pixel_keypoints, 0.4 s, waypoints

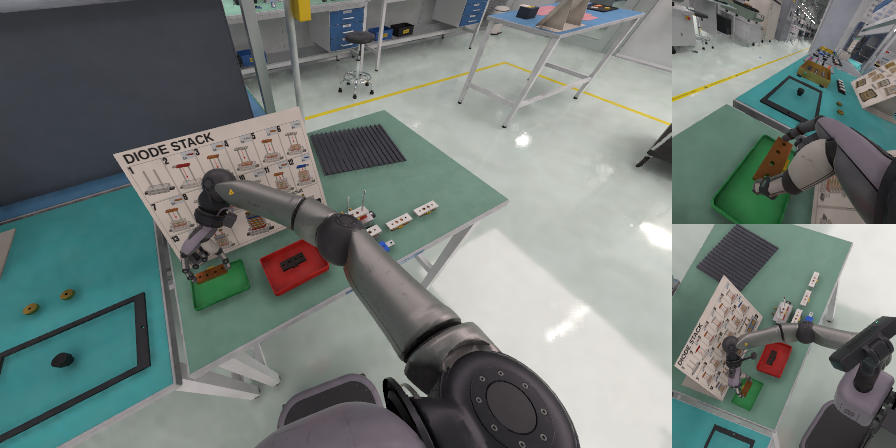R -289 110 549, 22 87 44, -89 36 -27, 42, tips 13 2 105, 13 75 105, 6 38 53, -9 36 47. Base. Head -18 52. Camera 569, 0 -61 -79

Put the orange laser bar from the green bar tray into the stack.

R319451327366528344340542347t501519500i501481499m500500500r500500500 B500500500 E500499
